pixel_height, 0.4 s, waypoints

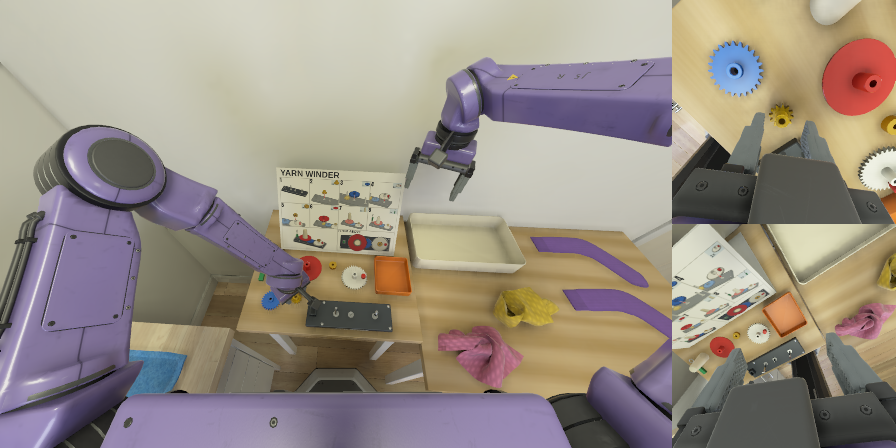R 224 364 395, 0 100 0, 91 0 -42, 94. L -127 677 257, -5 99 13, 75 -5 65, 44. Base. Head 0 52. Camera 728, 0 79 62, 100 0 0

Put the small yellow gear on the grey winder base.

R429186363500499500500 L294294035500500500487 B500500500
